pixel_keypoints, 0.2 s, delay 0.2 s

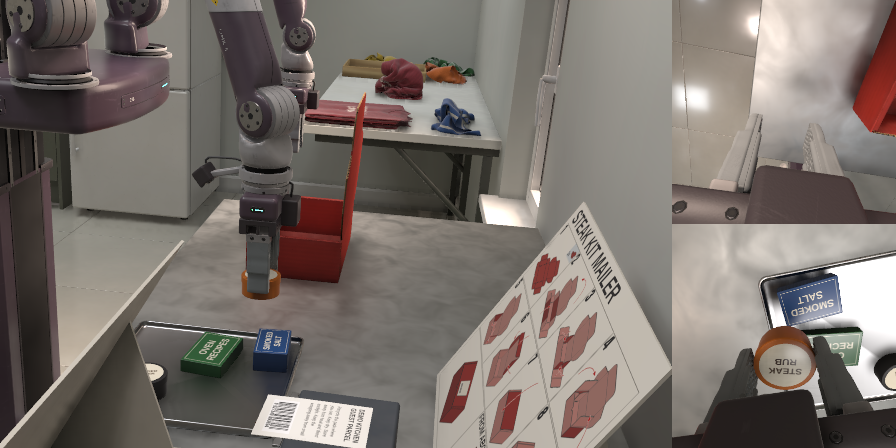R -100 70 1071, -6 95 31, -11 30 -95, 52. L -88 -168 1644, -6 94 33, -11 32 -94, 40. Base. Camera 526, 6 -94 -32

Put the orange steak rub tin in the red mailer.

R442402601444506593435528605 L460294501455384500460374500 B500500500
